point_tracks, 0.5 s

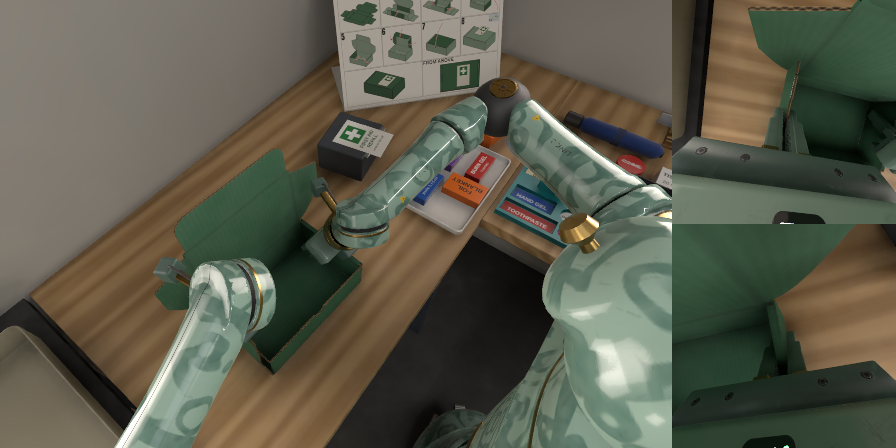R -38 37 817, -38 20 90, 66 -63 41, 9. L -165 142 621, -28 32 91, 65 -63 42, 6. Base. Camera 724, -2 -57 -82
0: (339.3, 230.9, 0.708)
1: (310.5, 246.9, 0.811)
2: (320.6, 237.3, 0.823)
10: (227.6, 307.6, 0.512)
11: (230.9, 312.2, 0.627)
12: (217.6, 324.8, 0.616)
base: (0.000, 0.000, 0.000)

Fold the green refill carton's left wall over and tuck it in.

0: (339.9, 232.7, 0.714)
1: (311.8, 245.7, 0.818)
2: (318.7, 239.1, 0.826)
10: (171.8, 344.6, 0.468)
11: (202.1, 322.0, 0.591)
12: (172.7, 353.4, 0.575)
